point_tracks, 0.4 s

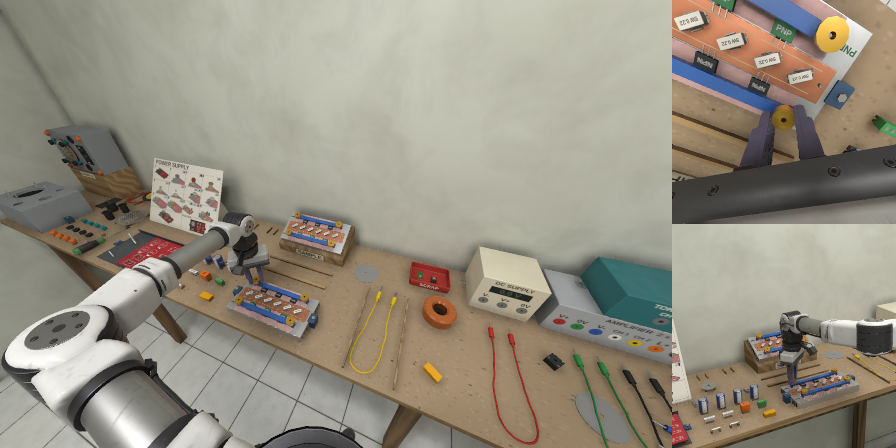R -264 181 738, 0 81 59, -95 18 -25, 22. Base. Camera 638, 0 -81 -59
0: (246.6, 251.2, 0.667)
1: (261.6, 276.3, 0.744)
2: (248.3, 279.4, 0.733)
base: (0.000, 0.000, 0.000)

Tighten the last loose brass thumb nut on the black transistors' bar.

0: (246.5, 251.2, 0.667)
1: (263.5, 276.0, 0.745)
2: (246.3, 279.8, 0.732)
